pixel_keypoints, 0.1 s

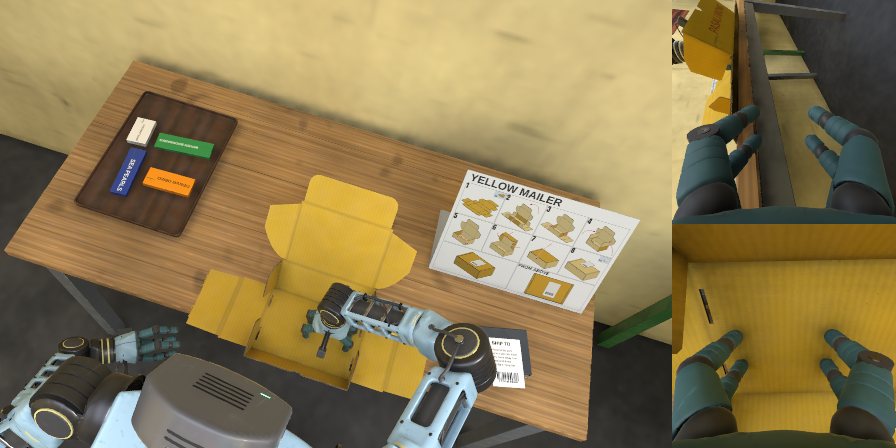R -19 270 1301, -10 47 88, -95 -31 5, 84, tips 19 -51 131, 19 50 131, -19 50 131, -19 -50 131. L -409 295 1330, 90 -5 43, -35 50 79, 50, tips 18 33 132, 19 -33 131, -19 -33 131, -19 33 131. Base. Camera 2085, 10 -47 -88

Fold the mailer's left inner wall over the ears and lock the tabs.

R496641503510673503472654503t499501500i500500500m500500501r500500500 L295682503344679503347664503i500500500m500500501r500500500 B500500500
